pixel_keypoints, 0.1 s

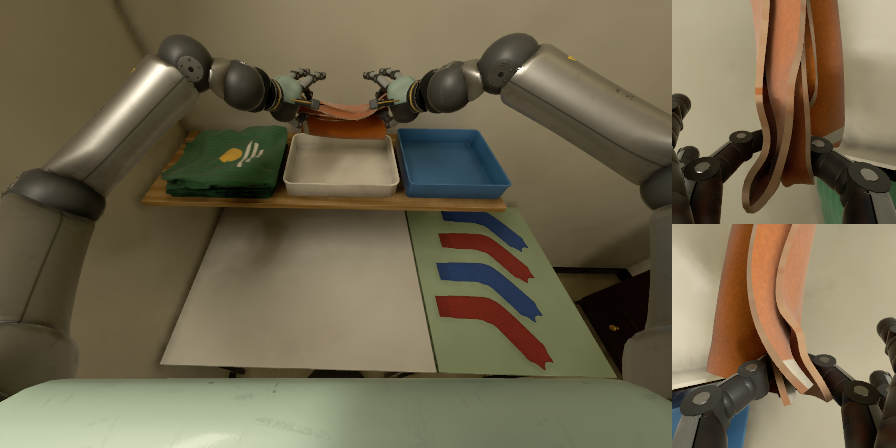R 115 -304 607, -36 -30 88, -22 -89 -39, 5, tips 0 -10 144, 23 77 145, 0 12 147, -23 78 145. L -74 -306 610, 39 -28 88, -25 89 40, 7, tips 0 12 144, 23 -77 145, 0 -13 145, -23 -78 145. Base. Head 0 53. Camera 1662, 0 -60 -80

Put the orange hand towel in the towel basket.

R569309518543332517541321524t500530481i500500500m500451462r500500500 L447308519471332517472320525t500469481i500500500m500545468r500500500 B500500500 E499500
